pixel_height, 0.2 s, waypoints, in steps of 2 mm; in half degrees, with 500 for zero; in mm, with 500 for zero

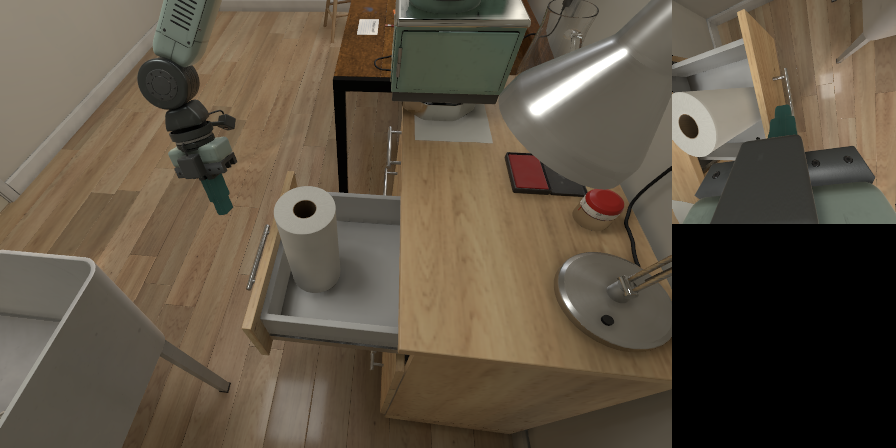R -234 487 410, 16 91 -37, -97 22 12, 0. Camera 1369, -4 80 60, 100 5 0

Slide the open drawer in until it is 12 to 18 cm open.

R235234392499501500500
